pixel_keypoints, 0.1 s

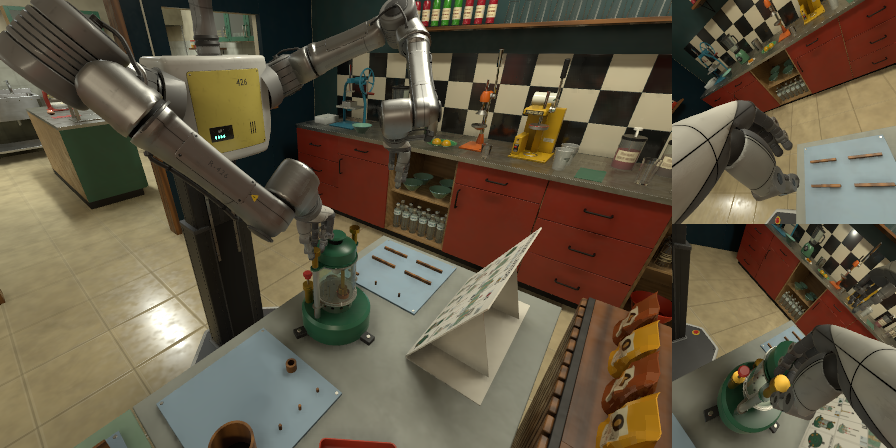R -51 61 748, 0 88 48, 37 -44 82, 19, tips 16 33 134, 26 69 135, 6 69 135, -11 46 60. L 192 -131 954, 0 87 49, -29 47 -84, 33, tips 14 -26 134, 25 -75 136, 7 -75 135, -11 -44 72. Base. Camera 700, 0 -88 -48

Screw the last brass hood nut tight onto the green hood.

R475468500473540513481534489t501517495i499493498m500492497r500500500 L566374500561437504563430496t500500500i500500500m500501500r500500500 B500500500
